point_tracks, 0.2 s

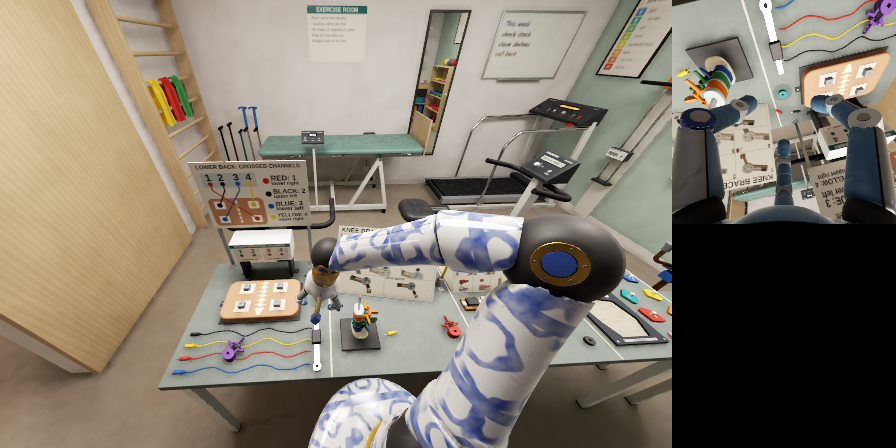R -49 211 651, -14 59 80, -77 -57 28, 69, tips 0 -42 146, 37 21 147, -37 21 147. Base. Camera 852, 0 -79 -61
0: (322.1, 279.6, 0.555)
1: (330.0, 305.8, 0.638)
2: (307.0, 285.7, 0.663)
3: (0.000, -0.042, 0.146)
4: (0.037, 0.021, 0.147)
5: (-0.037, 0.021, 0.147)
base: (0.000, 0.000, 0.000)

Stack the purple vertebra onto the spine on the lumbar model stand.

0: (305.4, 290.2, 0.568)
1: (310.7, 317.4, 0.646)
2: (293.9, 292.2, 0.679)
3: (0.000, -0.043, 0.146)
